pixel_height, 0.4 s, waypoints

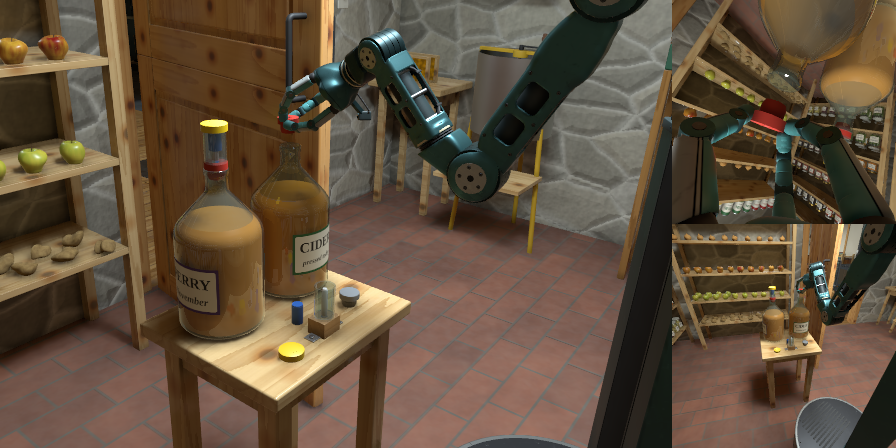R -84 287 1203, -78 61 12, -20 -7 -98, 26, tips 0 -47 153, 7 4 152, -7 4 151. Base. Camera 656, 1 39 92, 100 -3 0

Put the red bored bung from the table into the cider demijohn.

R288132341501500506486t500513496i492496496m508496499 B501500500
